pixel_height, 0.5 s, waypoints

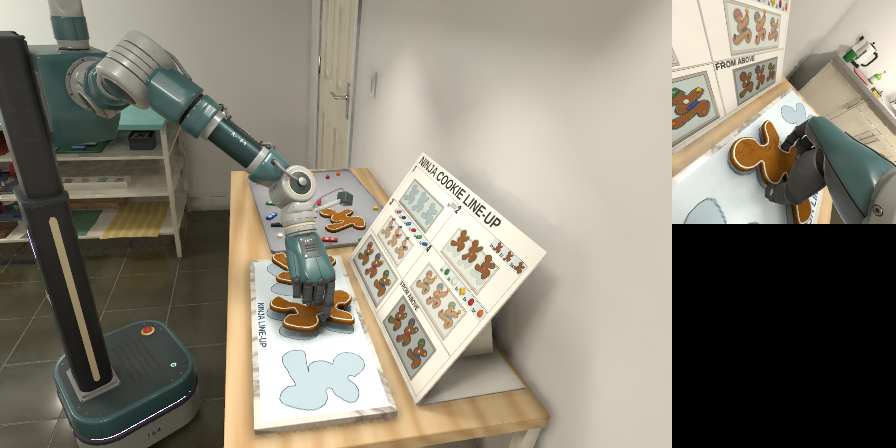R -8 511 648, 0 100 0, 41 0 -91, 40, tips 14 5 124, 15 74 126, 6 45 63, -10 43 56, -22 42 51. Base. Camera 554, 2 46 89, 100 -5 0

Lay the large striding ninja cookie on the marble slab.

R315311028500501500484t501508500i500492498m500499501r500499500l500500500 B500500500
